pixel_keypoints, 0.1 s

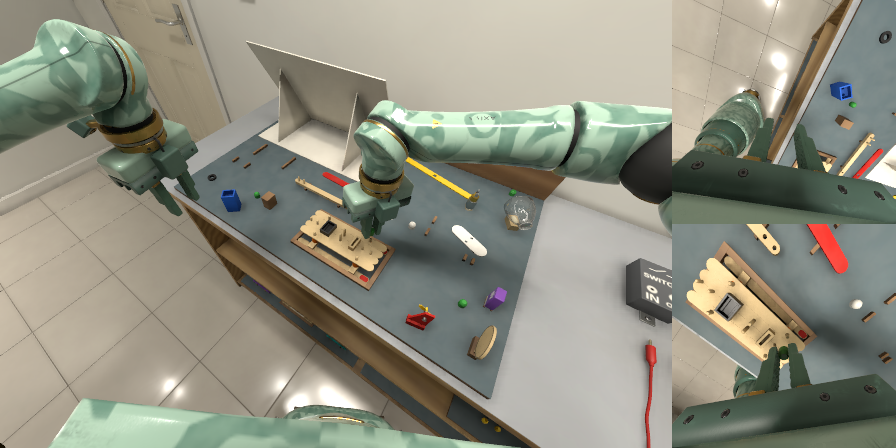R 71 11 515, 0 63 78, 92 -30 24, 14. L -266 -41 446, -1 61 79, 43 -71 56, 30. Base. Camera 511, 0 -62 -78

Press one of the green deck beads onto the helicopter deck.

R516419542509488540517484531 L307374500358450500336478500 B500500500
